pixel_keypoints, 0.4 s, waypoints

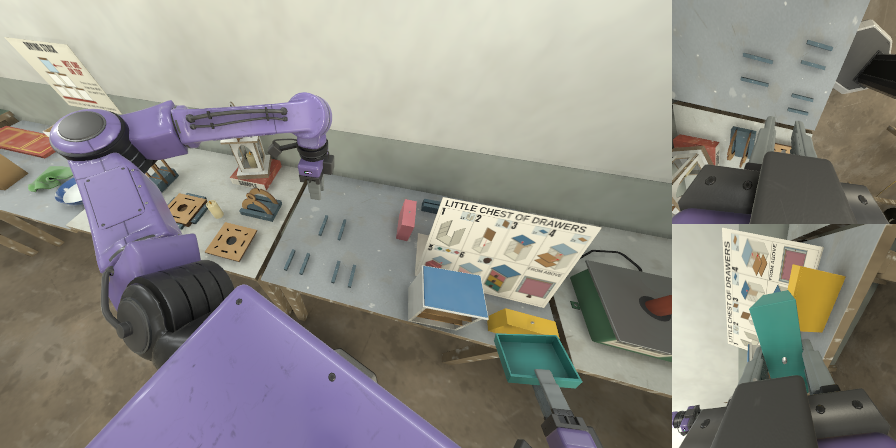R 478 363 520, 17 -64 75, 30 76 58, 45. L -51 -90 610, 0 58 82, -21 80 -56, 24. Base. Camera 772, 0 -58 -81

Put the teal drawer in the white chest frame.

R635819690631727632623728627 L477395500 B500500500
